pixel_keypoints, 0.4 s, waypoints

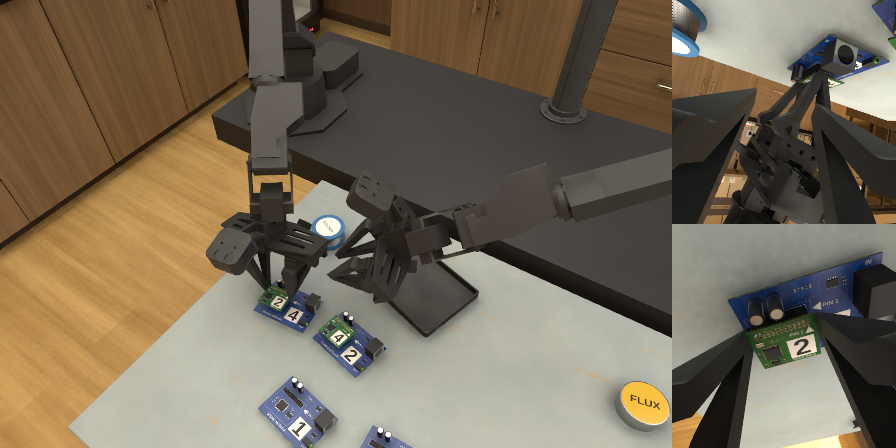R -85 96 755, -1 86 52, 87 26 -41, 39. L 3 55 722, -75 25 61, -29 71 -65, 36. Camera 640, -4 -68 -73

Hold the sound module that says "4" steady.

R435476500427576496456588505 L569529503492581502503536501
